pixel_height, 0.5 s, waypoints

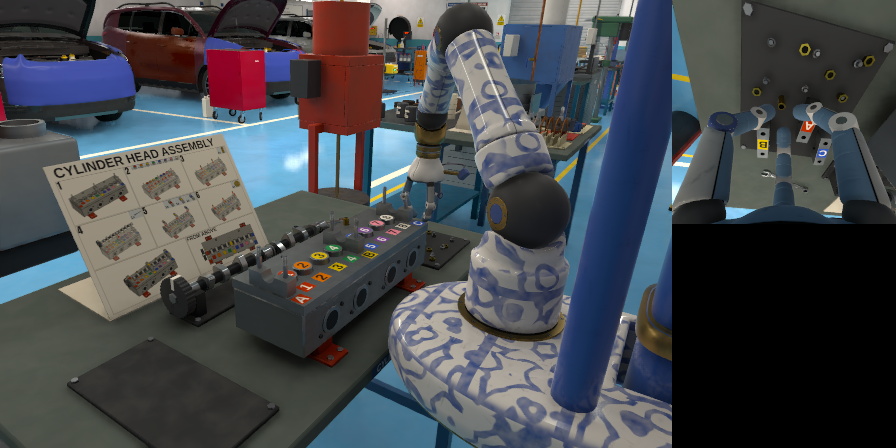R 230 429 1176, 0 100 0, -80 0 -61, 25, tips 0 -20 147, 18 11 146, -18 10 146. Base. Camera 507, 1 37 93, 100 -2 0

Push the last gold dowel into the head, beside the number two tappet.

R421225042500500500501t500501500i499499500m501499500 B500500500
